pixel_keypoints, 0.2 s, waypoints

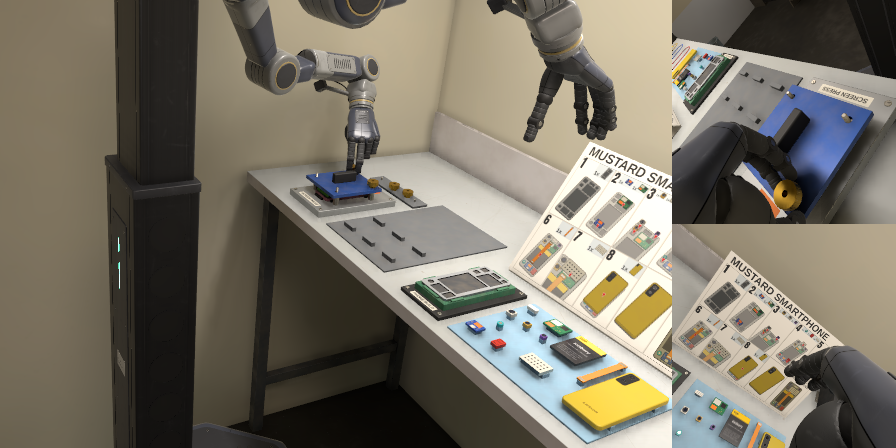R 327 -136 1083, -10 90 42, 85 -14 51, 96, tips 15 -12 123, 21 106 124, 4 106 125, -13 107 122, -28 104 102. L 38 -140 1787, -11 90 42, -10 -43 90, 26, tips 14 -26 124, 24 -67 125, 5 -67 126, -10 -43 56, -22 -42 51. Base. Camera 679, 10 -90 -42

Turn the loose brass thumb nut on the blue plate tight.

R740238499692365500747356500 L520341500509406499521418500t500500500i500501500m500500500r500500500l501500500 B501500500
